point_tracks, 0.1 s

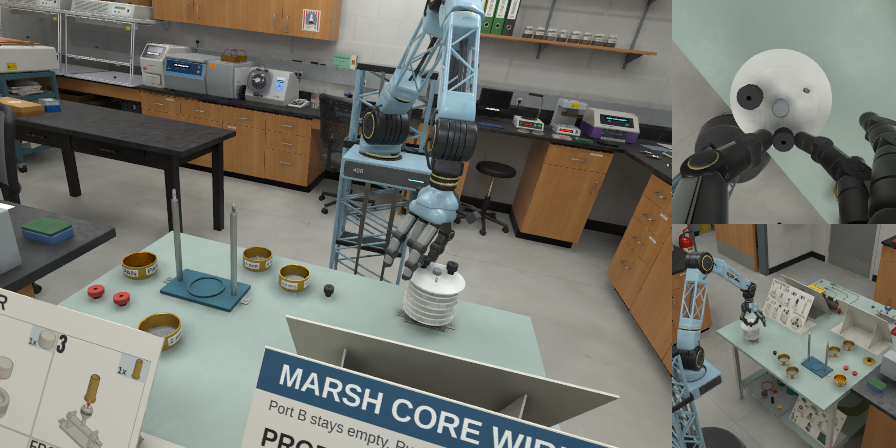R 214 76 956, -10 90 42, -79 18 -58, 24, tips 0 -25 175, 30 95 176, 0 22 178, -30 94 176. Base. Camera 619, 11 -90 -43
0: (435.9, 208.5, 0.905)
1: (431.3, 252.8, 0.968)
2: (419.1, 257.1, 0.943)
3: (0.000, -0.025, 0.175)
4: (0.030, 0.095, 0.176)
5: (0.000, 0.022, 0.178)
6: (-0.030, 0.094, 0.176)
base: (0.000, 0.000, 0.000)

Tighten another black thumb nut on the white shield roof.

0: (435.9, 208.6, 0.905)
1: (432.3, 252.5, 0.970)
2: (418.1, 257.5, 0.941)
3: (0.000, -0.028, 0.176)
5: (0.000, 0.025, 0.178)
